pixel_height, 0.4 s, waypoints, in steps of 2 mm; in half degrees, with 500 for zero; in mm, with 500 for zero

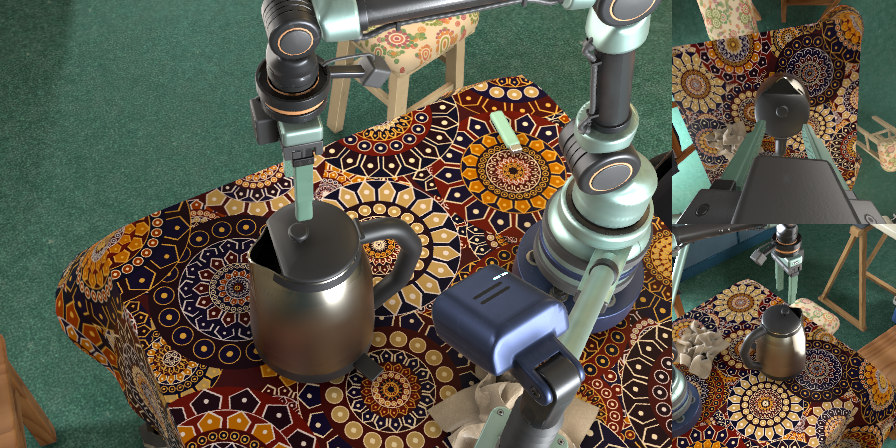R -39 744 571, -1 100 0, -24 0 97, 50. Camera 1844, 0 82 58, 100 0 0

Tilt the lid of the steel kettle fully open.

R297219522500487500500
